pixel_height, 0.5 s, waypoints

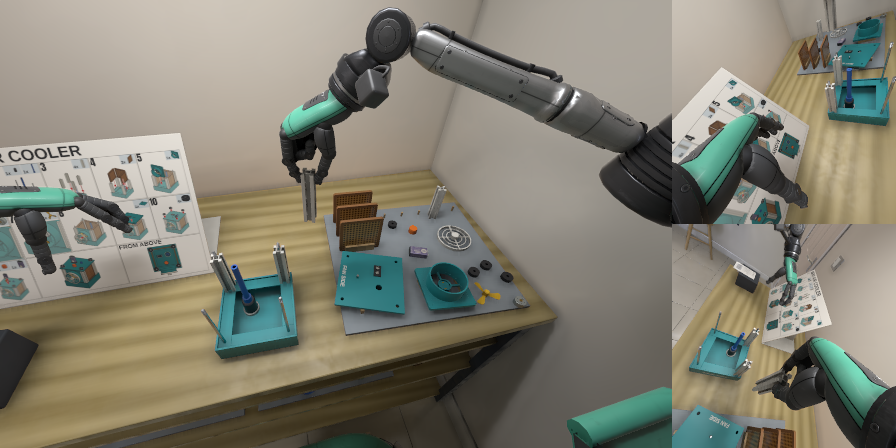R -42 254 370, -1 100 1, -99 -1 11, 6, tips 16 32 124, 15 62 125, 7 44 64, -10 43 57, -22 41 52. L -424 357 302, 14 98 -10, -59 0 -80, 96, tips 15 12 123, 21 -106 124, 4 -106 125, -13 -107 122, -28 -104 102. Base. Head -14 41. Camera 549, 1 70 71, 100 -1 0

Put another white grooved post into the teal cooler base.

R242214290500481501494t500505499i501495499m500500500r500500500l500500500 L088244192 B500500500 E500500
